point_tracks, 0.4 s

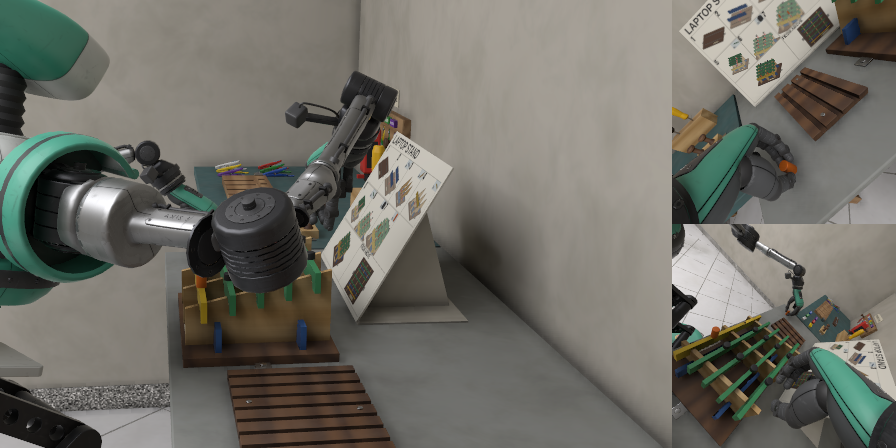R -19 -9 1476, -4 97 23, -42 -22 88, 22, tips 15 28 125, 23 65 125, 6 65 125, -10 41 66, -22 39 60. L -273 55 1960, -3 97 22, -100 -2 -2, 11, tips 15 -33 124, 24 -60 125, 7 -59 125, -10 -40 66, -21 -39 60. Base. Camera 531, 3 -97 -23
0: (325.1, 138.4, 1.448)
1: (328.2, 220.1, 1.457)
2: (316.8, 214.1, 1.494)
3: (0.015, 0.028, 0.125)
4: (0.023, 0.065, 0.125)
5: (0.006, 0.065, 0.125)
6: (-0.010, 0.041, 0.066)
7: (-0.022, 0.039, 0.060)
10: (199.0, 191.6, 1.933)
11: (191.4, 250.0, 1.960)
12: (207.1, 250.4, 1.961)
13: (0.015, -0.033, 0.124)
14: (0.024, -0.060, 0.125)
15: (0.007, -0.059, 0.125)
16: (-0.010, -0.040, 0.066)
17: (-0.021, -0.039, 0.060)
base: (0.000, 0.000, 0.000)

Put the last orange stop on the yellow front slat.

0: (325.1, 138.4, 1.448)
1: (328.1, 220.2, 1.457)
2: (316.6, 214.1, 1.494)
4: (0.024, 0.065, 0.125)
7: (-0.021, 0.039, 0.059)
10: (199.1, 190.6, 1.933)
11: (194.4, 249.1, 1.960)
12: (204.4, 249.3, 1.960)
13: (0.016, -0.041, 0.122)
14: (0.023, -0.057, 0.125)
15: (0.006, -0.055, 0.124)
16: (-0.010, -0.040, 0.065)
17: (-0.021, -0.040, 0.058)
